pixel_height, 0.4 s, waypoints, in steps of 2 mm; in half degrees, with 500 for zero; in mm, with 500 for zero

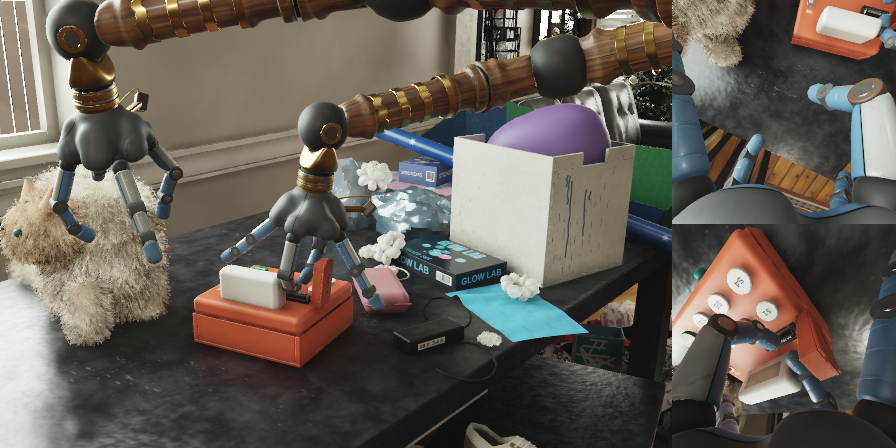R -65 453 1147, -16 99 6, -36 0 -93, 17, tips 0 -20 163, 143 0 161, 0 17 163, -143 0 160. L -314 294 1017, 5 97 25, 86 -17 48, 90, tips 0 55 179, 145 0 159, 1 -55 178, -145 0 159. Camera 1329, 0 28 96, 100 0 0

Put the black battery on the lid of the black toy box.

R298287436500500500495t500503500i505500496m500499500r496500496 L124219517500500500501t500500500i502500499m500500500r498500499
